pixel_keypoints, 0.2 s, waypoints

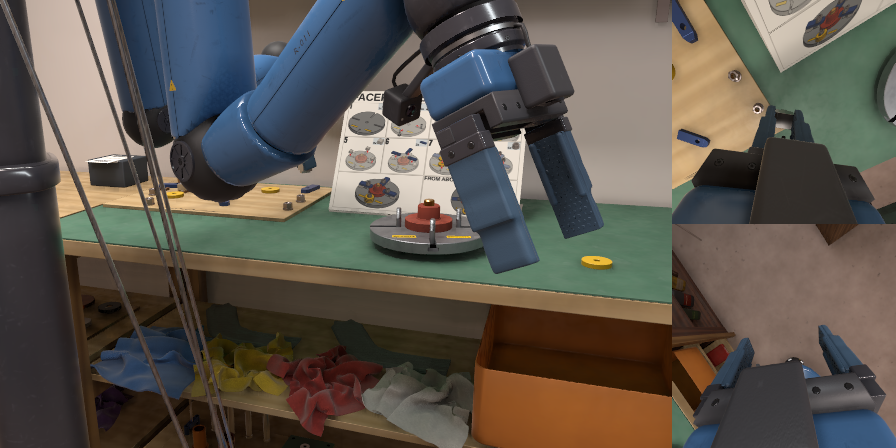R 142 6 409, 34 94 -7, -68 20 -70, 94. L -67 -135 1330, 22 90 38, 50 23 -83, 25. Base. Camera 337, -1 -97 -26

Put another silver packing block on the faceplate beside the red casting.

R645266500 L481326473497410479493407464 B500500500
